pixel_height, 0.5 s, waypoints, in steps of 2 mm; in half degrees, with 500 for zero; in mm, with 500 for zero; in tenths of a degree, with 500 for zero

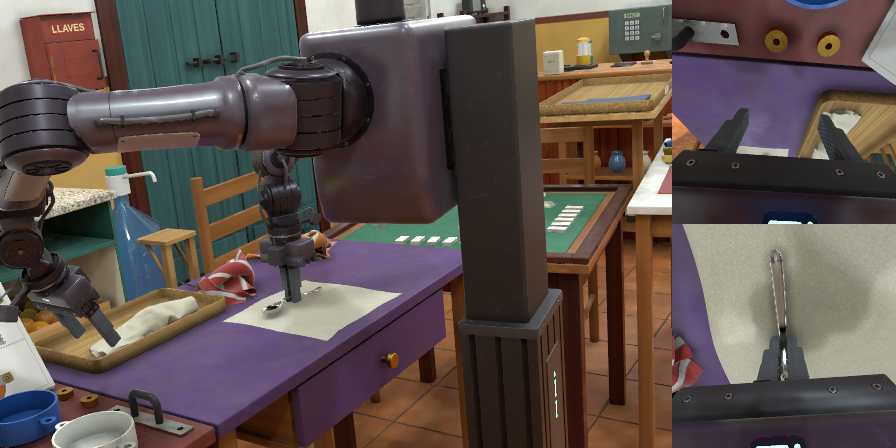R -145 523 1546, 0 100 -1, 81 0 -58, 6. L -440 436 1201, 27 88 38, -81 -1 58, 80. Base. Camera 1341, -3 24 97, 99 11 0

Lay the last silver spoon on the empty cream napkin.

R292294409500500500494 L093332453
